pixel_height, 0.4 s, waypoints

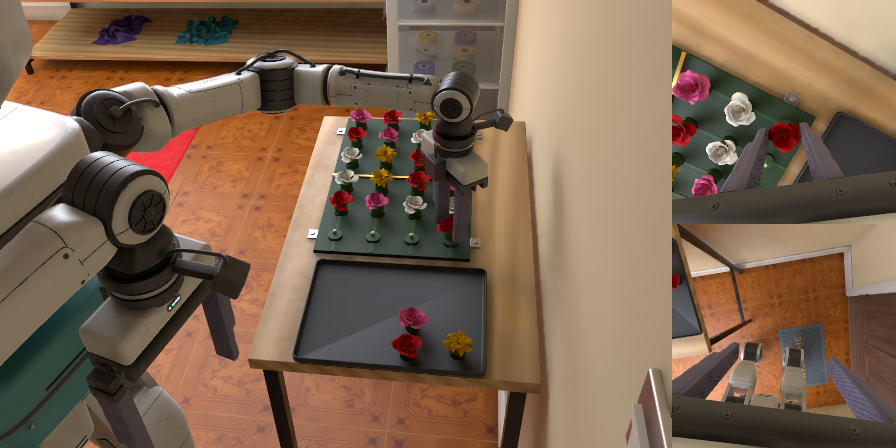R -192 588 421, 0 100 0, -44 0 -90, 128. L 140 839 941, 0 100 0, 44 0 -90, 46. Base. Camera 889, -5 66 75, 100 7 0

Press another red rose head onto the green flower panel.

R187398301 L450229037500500500484 B500500500
